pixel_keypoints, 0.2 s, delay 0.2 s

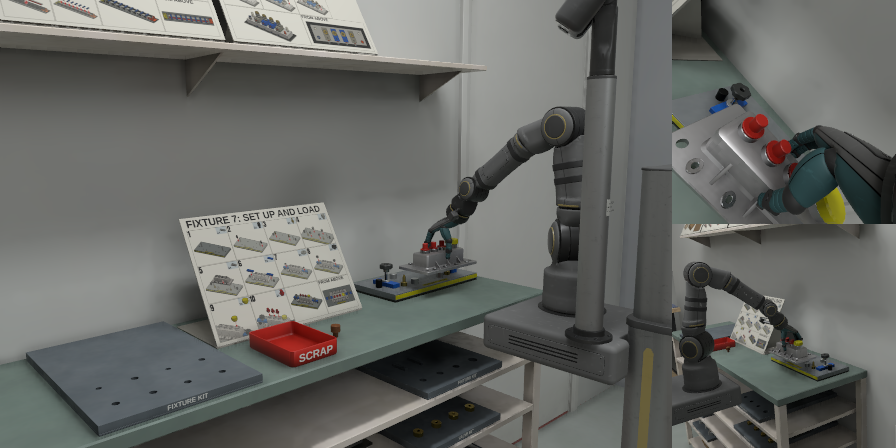R 292 84 1724, 2 99 16, -66 -10 74, 50, tips 13 9 105, 18 71 106, 4 72 106. Base. Camera 463, -1 -99 -16

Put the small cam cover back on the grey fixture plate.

R593483514600547517585543511t503535491i499476496m500486498
